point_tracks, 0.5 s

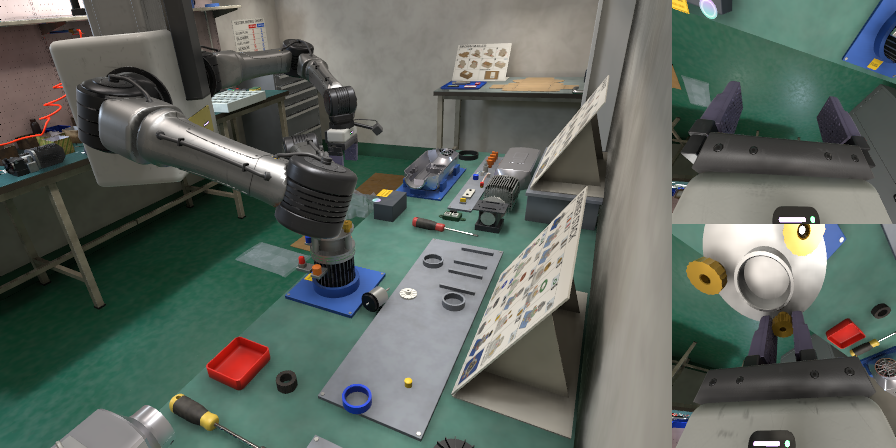R -58 -1 1000, 9 89 46, 34 40 -85, 22. L 24 -180 1247, 8 89 45, -40 44 -80, 94. Base. Camera 637, -8 -89 -45
0: (303.3, 174.1, 0.945)
1: (307.2, 219.0, 1.018)
2: (312.5, 226.4, 0.982)
10: (340.4, 119.4, 1.193)
11: (335.6, 167.6, 1.201)
12: (350.8, 154.6, 1.293)
base: (0.000, 0.000, 0.000)

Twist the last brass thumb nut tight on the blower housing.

0: (302.3, 174.5, 0.944)
1: (304.8, 218.4, 1.022)
2: (313.1, 228.1, 0.974)
10: (340.3, 119.6, 1.193)
11: (335.5, 167.7, 1.201)
12: (350.7, 154.7, 1.293)
